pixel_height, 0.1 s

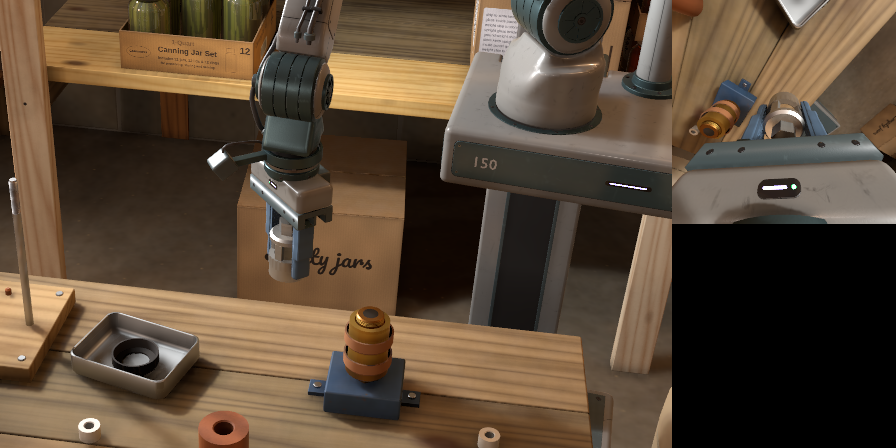R -22 744 1128, -1 100 -1, -54 0 84, 46. Base. Camera 879, 3 52 85, 100 -5 0

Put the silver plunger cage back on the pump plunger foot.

R313246168501487500490 B500500500
